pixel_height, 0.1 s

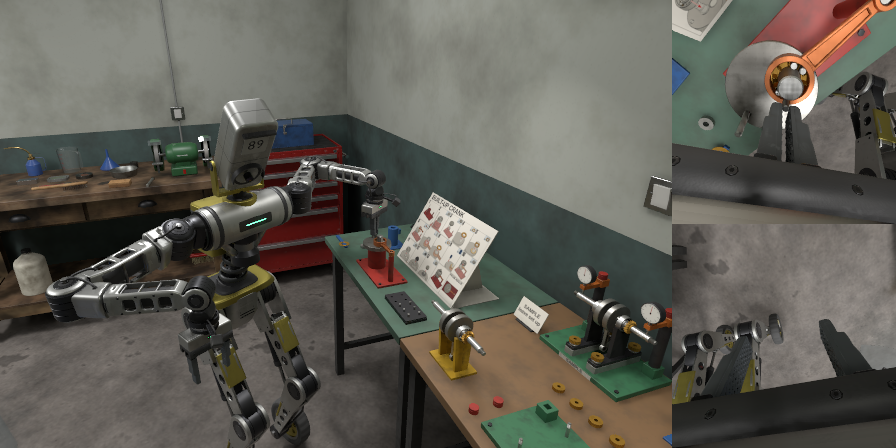R -308 718 843, 0 100 0, -69 0 -73, 70. L 134 689 1567, 0 100 0, -61 -1 -80, 6. Base. Camera 850, -1 39 92, 100 2 0

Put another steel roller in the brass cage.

R211368132 L373231160500500500501 B500500500
